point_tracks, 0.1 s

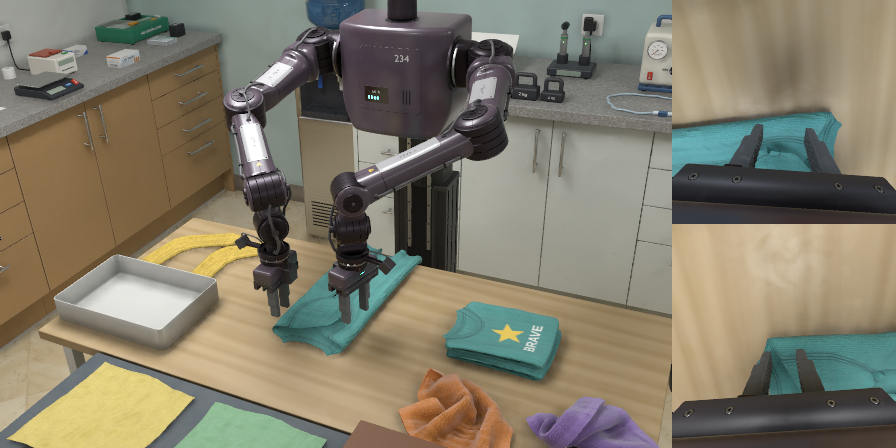R -124 183 1625, 6 88 47, 46 -44 77, 29. L 41 188 1583, 5 88 48, -66 39 -64, 50. Base. Camera 985, -5 -88 -47
0: (273.9, 259.3, 1.569)
1: (273.3, 311.4, 1.606)
2: (284.7, 299.7, 1.644)
10: (351.9, 262.8, 1.526)
11: (343.7, 317.5, 1.561)
12: (364.3, 302.4, 1.606)
base: (0.000, 0.000, 0.000)

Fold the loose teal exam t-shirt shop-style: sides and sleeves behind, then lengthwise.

0: (274.8, 261.4, 1.571)
1: (274.1, 313.4, 1.609)
2: (285.5, 301.7, 1.646)
10: (346.1, 270.3, 1.514)
11: (340.0, 325.4, 1.548)
12: (356.9, 310.2, 1.594)
